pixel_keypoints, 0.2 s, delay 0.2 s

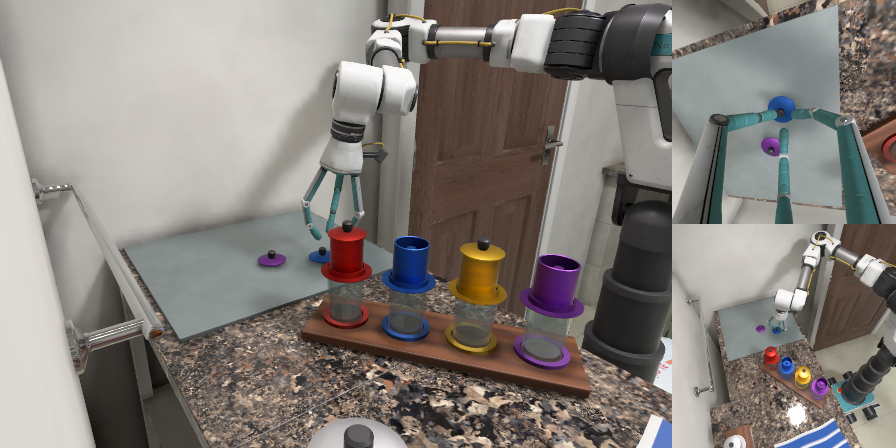R -16 20 880, -17 86 48, -12 47 -88, 26, tips 0 -19 199, 17 10 199, -17 10 200. Base. Camera 1310, 1 -94 -35

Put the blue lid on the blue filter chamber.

R485429534488507520485522511t500500500i500500500m500500500
